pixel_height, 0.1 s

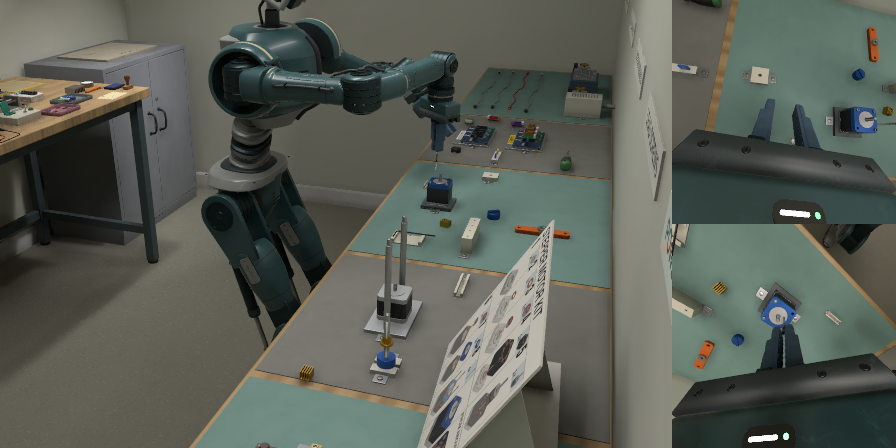R 259 553 1787, 0 100 0, -50 0 86, 5. L 318 565 1972, 61 74 -28, -42 0 -91, 26. Base. Camera 714, 0 40 92, 100 0 0

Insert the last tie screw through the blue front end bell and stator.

R435149145500482500495 L449129148
